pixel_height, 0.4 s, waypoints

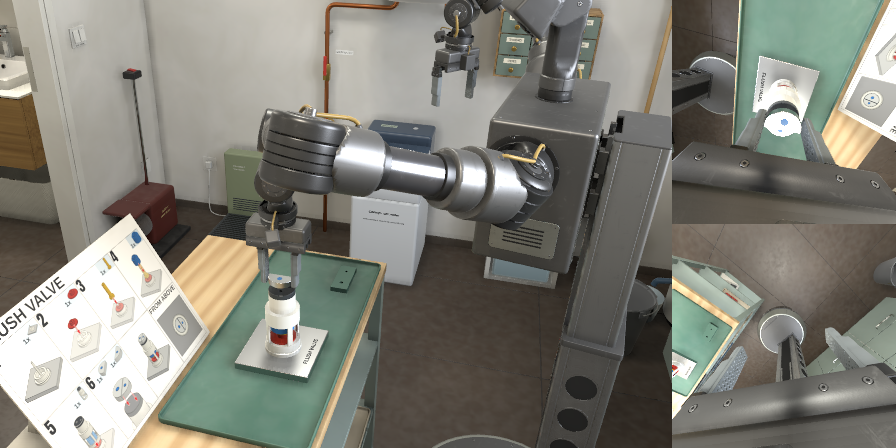R 303 456 1535, 0 100 0, 80 0 61, 110. L -93 648 991, 0 100 0, -97 0 25, 48. Camera 838, 1 47 88, 100 -2 0

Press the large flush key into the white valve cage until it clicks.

R452096382 L279280182500502500490
